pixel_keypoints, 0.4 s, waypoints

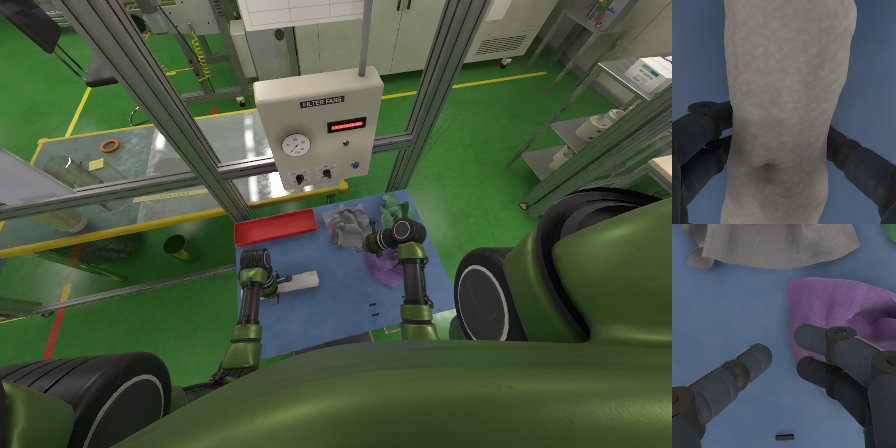R 124 89 861, -6 23 97, 97 -21 11, 14, tips 0 -16 145, 12 15 146, -12 15 146. L -236 253 912, 0 33 95, 23 92 -32, 34, tips 0 24 143, 12 -27 146, -12 -27 146. Base. Camera 1773, 0 -47 -88

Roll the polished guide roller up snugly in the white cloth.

R539527501527536500537532501t500500500i500500500m500501501 L432590495440601499439585493t500469486i500528490m500527491 B500500500
